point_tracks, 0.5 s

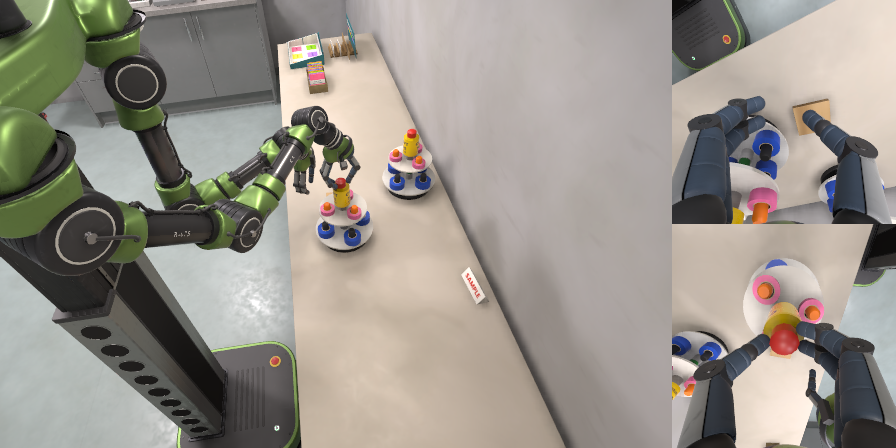R 14 -130 1208, 7 69 72, -96 25 -15, 29, tips 0 -24 145, 12 22 146, -12 23 146. L -99 -136 1383, 7 68 73, 36 -70 62, 41, tips 0 30 146, 12 -29 147, -12 -28 146. Base. Camera 1044, -7 -68 -73
0: (337.2, 147.4, 1.121)
1: (347.4, 178.1, 1.212)
2: (332.0, 182.0, 1.204)
3: (0.000, -0.024, 0.145)
4: (0.012, 0.022, 0.146)
5: (-0.012, 0.023, 0.146)
10: (301.7, 156.0, 1.295)
11: (309.8, 178.2, 1.402)
12: (302.8, 189.5, 1.364)
13: (0.000, 0.030, 0.146)
14: (0.012, -0.029, 0.147)
15: (-0.012, -0.028, 0.146)
base: (0.000, 0.000, 0.000)

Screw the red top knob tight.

0: (337.3, 147.7, 1.121)
1: (344.6, 178.9, 1.211)
2: (335.6, 181.4, 1.206)
3: (0.000, -0.013, 0.143)
4: (0.012, 0.014, 0.144)
5: (-0.012, 0.013, 0.144)
10: (301.8, 156.1, 1.295)
11: (309.9, 178.2, 1.402)
12: (302.9, 189.4, 1.365)
13: (0.000, 0.029, 0.145)
